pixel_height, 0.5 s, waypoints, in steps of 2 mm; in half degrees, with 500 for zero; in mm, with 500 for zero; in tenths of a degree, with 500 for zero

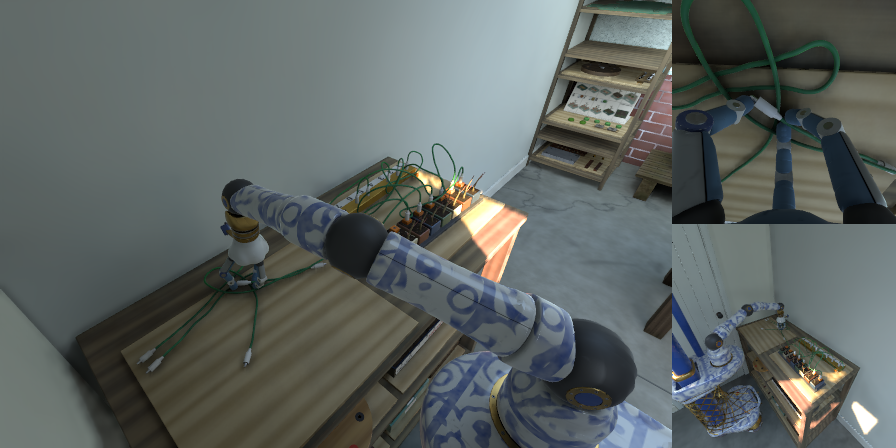R -226 669 612, -6 100 -2, 95 7 29, 29, tips 0 -47 147, 10 5 147, -8 4 147. Base. Camera 1537, -2 63 78, 100 3 0

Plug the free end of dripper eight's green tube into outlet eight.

R252280434500500499507i505503500m495503500 B500500500
